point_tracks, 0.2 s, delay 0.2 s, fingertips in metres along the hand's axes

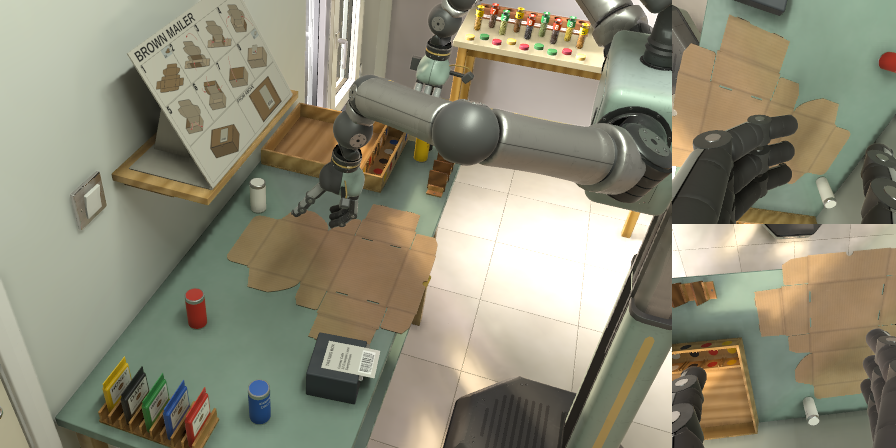R 222 -282 1709, -12 80 59, -33 53 -78, 126, tips 0 -75 145, 23 74 147, 0 74 147, -23 74 147. L -6 -17 1470, -17 70 69, -99 -14 -9, 60, tips 0 79 144, 23 1 141, 0 1 141, -23 1 141. Base. Camera 2023, 4 -77 -63
0: (433.9, 65.3, 1.638)
1: (430.5, 98.8, 1.766)
2: (417.3, 122.4, 1.652)
3 thumb: (0.000, -0.075, 0.145)
4 index: (0.023, 0.074, 0.147)
5 middle: (0.000, 0.074, 0.147)
6 ring: (-0.023, 0.074, 0.147)
10: (341.9, 172.8, 1.387)
11: (313.8, 212.4, 1.466)
12: (350.6, 217.7, 1.473)
13 thumb: (0.000, 0.079, 0.144)
14 index: (0.023, 0.001, 0.141)
15 middle: (0.000, 0.001, 0.141)
16 ring: (-0.023, 0.001, 0.141)
base: (0.000, 0.000, 0.000)

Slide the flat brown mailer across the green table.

0: (407.8, 95.4, 1.675)
1: (402.7, 127.8, 1.801)
2: (389.5, 150.1, 1.682)
10: (335.8, 185.4, 1.427)
11: (311.8, 228.1, 1.499)
12: (344.2, 219.3, 1.530)
13 thumb: (0.000, 0.078, 0.144)
14 index: (0.023, 0.001, 0.140)
15 middle: (0.000, 0.001, 0.140)
16 ring: (-0.023, 0.001, 0.140)
